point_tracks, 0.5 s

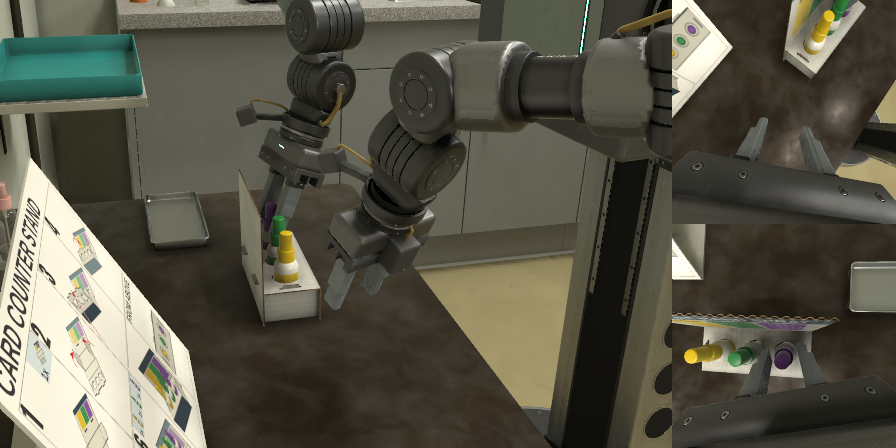R -92 -5 1181, -34 92 21, -49 -37 79, 36. L 20 74 951, -28 70 66, 77 -25 59, 45. Camera 1315, 2 -91 -41
0: (298.5, 140.2, 1.156)
1: (278.9, 226.9, 1.159)
2: (261.8, 212.6, 1.203)
10: (386.7, 213.6, 0.872)
11: (374.2, 279.9, 0.970)
12: (330.7, 296.7, 0.931)

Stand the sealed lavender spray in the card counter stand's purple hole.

0: (320.4, 99.6, 1.152)
1: (300.6, 186.7, 1.156)
2: (282.8, 173.9, 1.200)
